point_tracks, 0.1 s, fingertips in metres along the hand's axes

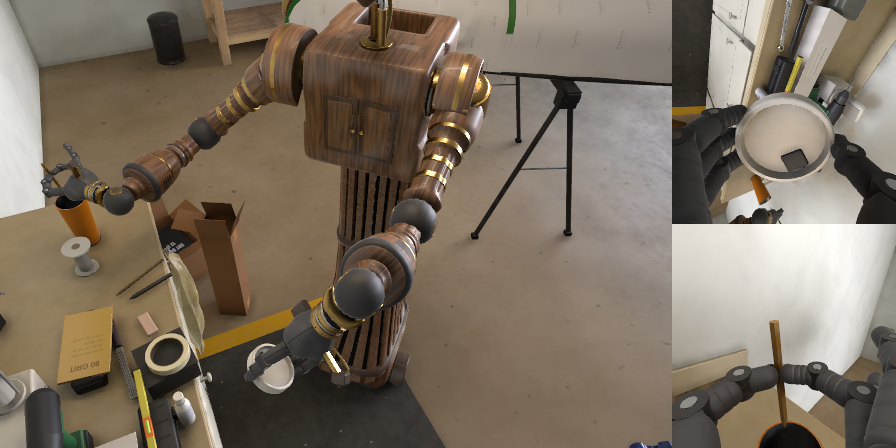R -779 -139 1363, -91 -34 25, 42 -76 50, 1, tips 0 -14 128, 23 83 142, 0 5 130, -23 86 142. L -107 248 869, -61 62 50, -62 2 -78, 79, tips 0 49 145, 23 -40 146, 0 -47 146, -23 -42 147. Camera 1165, 1 -71 -70
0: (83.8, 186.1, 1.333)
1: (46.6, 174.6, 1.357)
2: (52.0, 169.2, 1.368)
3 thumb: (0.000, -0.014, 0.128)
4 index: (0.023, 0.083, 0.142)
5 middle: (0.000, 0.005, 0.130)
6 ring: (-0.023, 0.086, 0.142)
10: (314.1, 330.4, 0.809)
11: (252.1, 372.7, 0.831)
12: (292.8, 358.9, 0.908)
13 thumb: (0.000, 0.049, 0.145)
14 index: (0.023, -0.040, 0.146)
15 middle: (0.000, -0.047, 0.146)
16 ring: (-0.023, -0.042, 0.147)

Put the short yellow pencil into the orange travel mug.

0: (79.2, 182.7, 1.335)
1: (48.2, 170.9, 1.377)
2: (54.3, 166.7, 1.388)
3 thumb: (0.000, -0.011, 0.127)
5 middle: (0.000, 0.000, 0.127)
6 ring: (-0.023, 0.092, 0.138)
10: (314.1, 329.9, 0.809)
11: (255.4, 371.1, 0.836)
12: (289.9, 359.6, 0.901)
13 thumb: (0.000, -0.003, 0.129)
14 index: (0.023, -0.011, 0.139)
15 middle: (0.000, -0.017, 0.143)
16 ring: (-0.023, -0.012, 0.140)
